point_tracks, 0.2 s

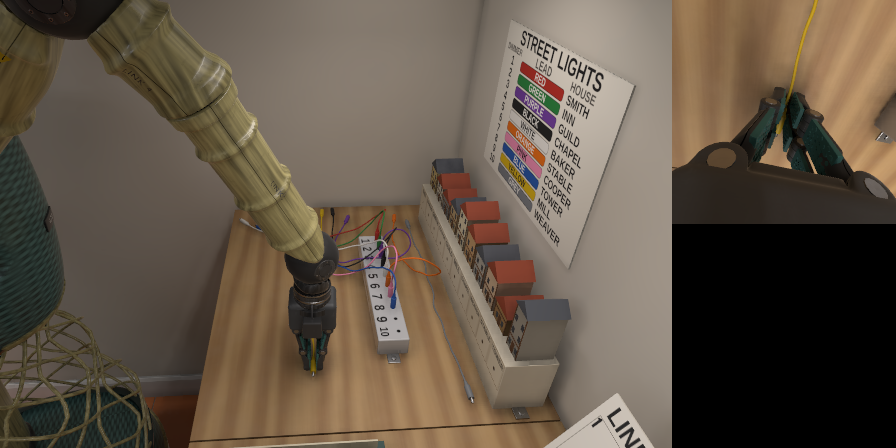R -42 242 896, -2 83 56, 100 0 3, 9. Base. Camera 718, 1 -83 -55
0: (311.7, 305.9, 0.829)
1: (304.6, 352.8, 0.896)
2: (320.3, 352.7, 0.897)
base: (0.000, 0.000, 0.000)

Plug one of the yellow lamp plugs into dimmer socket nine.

0: (311.9, 304.6, 0.827)
1: (307.1, 351.6, 0.894)
2: (317.9, 351.6, 0.895)
